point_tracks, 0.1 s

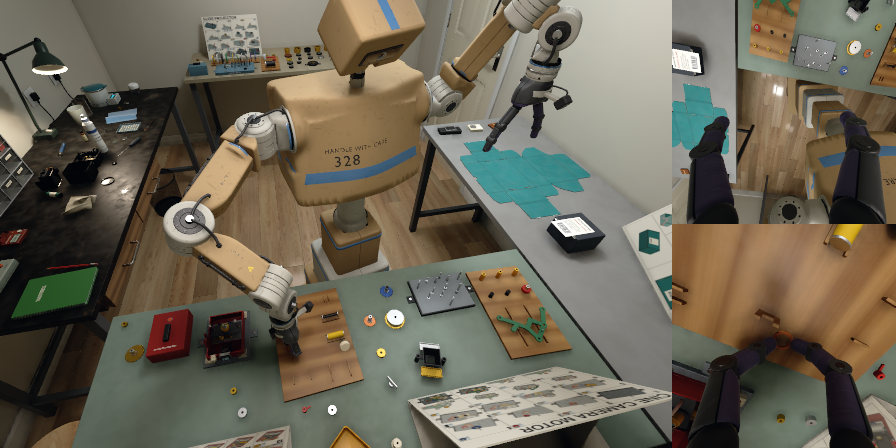R -127 337 880, 1 70 71, 62 55 -55, 16, tips 0 -17 146, 0 15 147. L 427 -205 773, 1 70 71, -92 29 -28, 126, tips 0 75 146, 0 -74 147. Base. Camera 888, -1 -70 -71
0: (283.7, 324.1, 0.795)
1: (285.5, 340.0, 0.890)
2: (292.6, 349.9, 0.870)
3: (0.000, -0.017, 0.146)
4: (0.000, 0.015, 0.147)
10: (532.6, 88.8, 0.688)
11: (487.5, 145.0, 0.753)
12: (533.5, 132.0, 0.793)
13: (0.000, 0.075, 0.146)
14: (0.000, -0.074, 0.147)
base: (0.000, 0.000, 0.000)

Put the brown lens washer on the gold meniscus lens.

0: (283.7, 324.1, 0.795)
1: (286.5, 341.4, 0.888)
2: (291.6, 348.5, 0.873)
3: (0.000, -0.012, 0.146)
4: (0.000, 0.011, 0.147)
10: (532.6, 88.8, 0.688)
11: (487.4, 145.1, 0.753)
12: (533.5, 132.0, 0.793)
